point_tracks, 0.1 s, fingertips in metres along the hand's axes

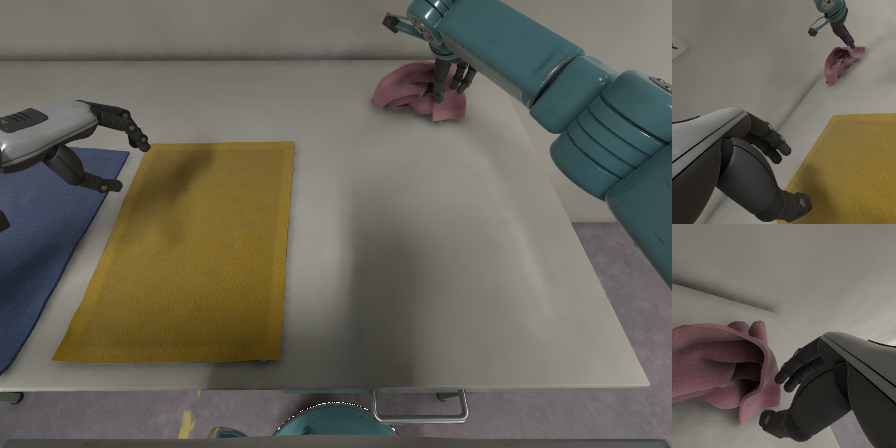R 222 -263 616, 7 49 87, 76 -59 27, 34, tips 15 22 124, 21 71 125, 4 72 125. L -289 -83 428, 14 25 96, -40 90 -17, 50, tips 15 -15 124, 21 -79 125, 4 -80 126. Base. Head 0 57. Camera 1252, 0 -54 -84
0: (465.5, 26.7, 0.512)
1: (438.3, 96.2, 0.609)
2: (456.7, 83.2, 0.624)
3 thumb: (0.015, 0.022, 0.124)
4 index: (0.021, 0.071, 0.125)
5 middle: (0.004, 0.072, 0.125)
10: (29.9, 110.6, 0.313)
11: (110.9, 184.7, 0.422)
12: (137.3, 140.8, 0.434)
13 thumb: (0.015, -0.015, 0.124)
14 index: (0.021, -0.079, 0.125)
15 middle: (0.004, -0.080, 0.126)
base: (0.000, 0.000, 0.000)
head: (0.000, 0.998)

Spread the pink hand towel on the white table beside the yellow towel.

0: (463.9, 34.8, 0.527)
1: (437.7, 101.2, 0.625)
2: (455.6, 88.5, 0.639)
10: (30.0, 110.6, 0.313)
11: (110.8, 184.8, 0.422)
12: (137.4, 140.6, 0.434)
15 middle: (0.004, -0.080, 0.125)
